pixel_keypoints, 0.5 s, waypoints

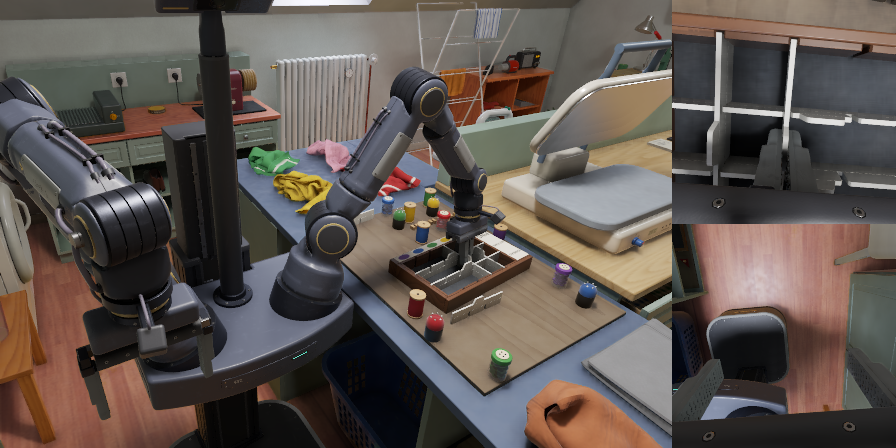R -215 193 573, -4 87 50, -84 24 -49, 110. L 345 97 1270, 6 93 37, -80 27 -54, 4. Base. Camera 1598, 4 -87 -50

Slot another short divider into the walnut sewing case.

R306622500 L629491500623557497632550503 B500500500
